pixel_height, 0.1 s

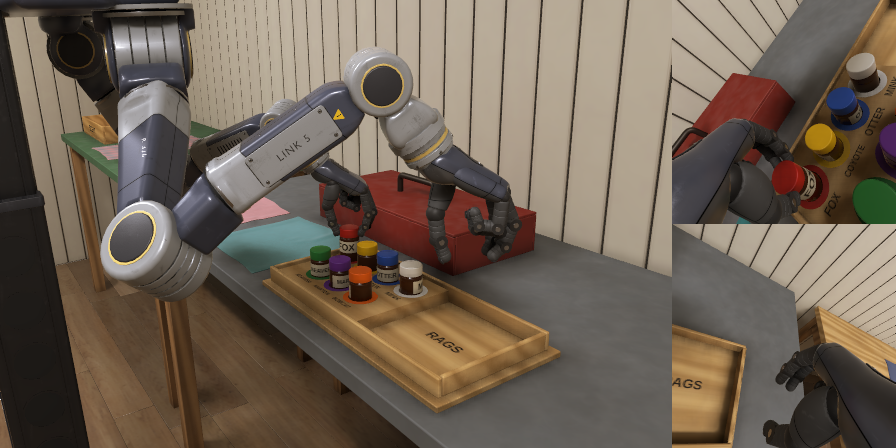R 150 272 702, 0 100 0, 98 0 18, 42, tips 15 18 124, 24 76 125, 6 76 125, -10 40 66, -21 39 60. L 10 383 1120, 0 100 0, -100 0 -6, 29, tips 13 -25 124, 24 -69 125, 6 -70 125, -10 -43 56, -22 -42 51. Base. Camera 474, -1 32 95, 100 4 0

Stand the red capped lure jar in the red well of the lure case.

Rt500500500m500500500r500500500l499500499 L347230087500500500485t504471490i498516495m500515494r500500500l500500500 B500500500
